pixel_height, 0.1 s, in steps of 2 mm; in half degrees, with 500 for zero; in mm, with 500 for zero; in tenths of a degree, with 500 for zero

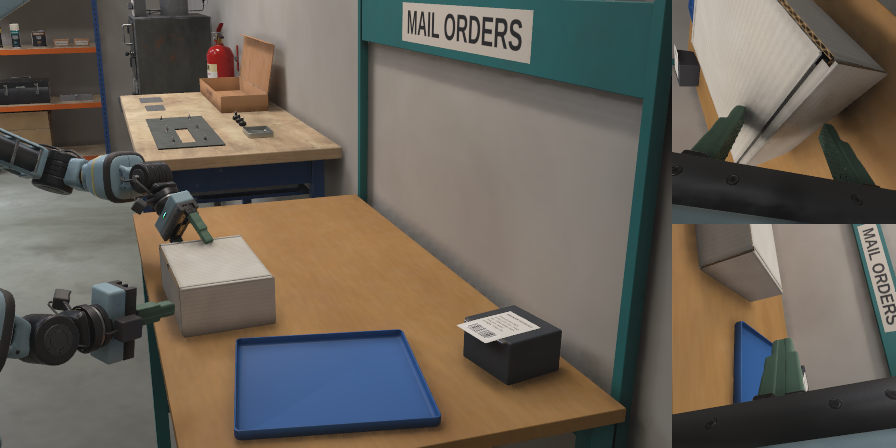R -274 493 1126, 62 13 77, 10 -99 8, 0. L -297 547 1559, 56 65 -52, -47 76 44, 80. Base. Camera 1421, 0 30 95, 100 1 0

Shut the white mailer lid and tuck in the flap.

R172318463502506500501 L198251435501500501499 B500500500
